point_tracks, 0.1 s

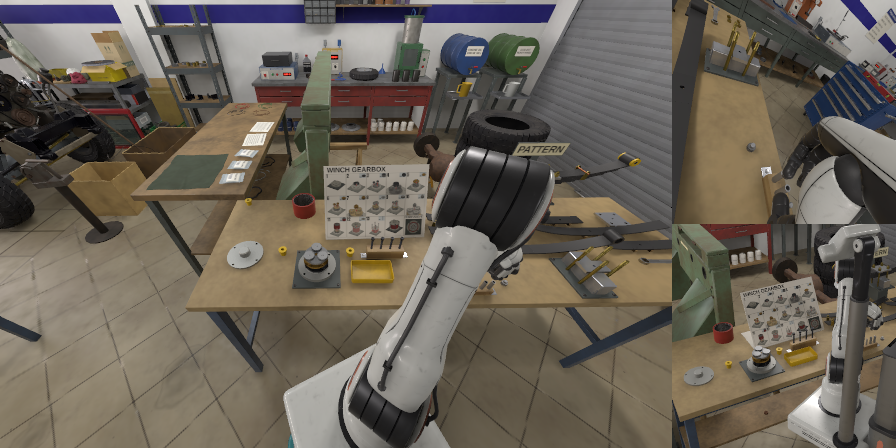R 487 149 760, -2 72 69, 79 43 -43, 10, tips 24 44 155, 25 89 157, 9 61 105, -14 57 93, -30 55 85. Base. Camera 720, 0 -73 -69
0: (501.8, 244.2, 0.677)
1: (478.1, 265.9, 0.767)
2: (487.8, 270.6, 0.754)
3: (0.024, 0.044, 0.155)
4: (0.025, 0.089, 0.157)
5: (0.009, 0.061, 0.105)
6: (-0.014, 0.057, 0.093)
7: (-0.030, 0.055, 0.085)
base: (0.000, 0.000, 0.000)

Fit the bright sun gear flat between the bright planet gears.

0: (519.7, 246.2, 0.677)
1: (494.6, 267.8, 0.766)
2: (504.5, 272.3, 0.753)
4: (0.025, 0.088, 0.156)
5: (0.009, 0.062, 0.105)
